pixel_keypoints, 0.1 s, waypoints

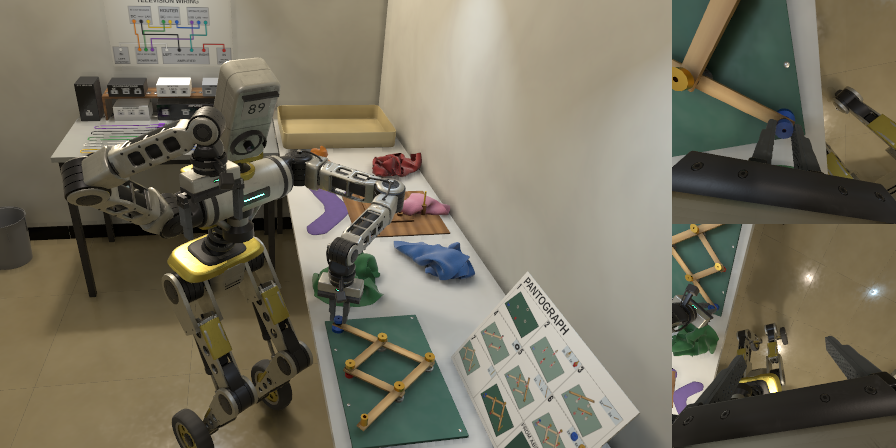R -250 -2 1118, -5 86 51, -70 33 -63, 110. L 8 247 1449, -5 86 51, -97 -17 19, 22. Base. Camera 999, 5 -86 -51

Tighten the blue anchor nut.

R374418500 L504583499498635497505638501 B500500500
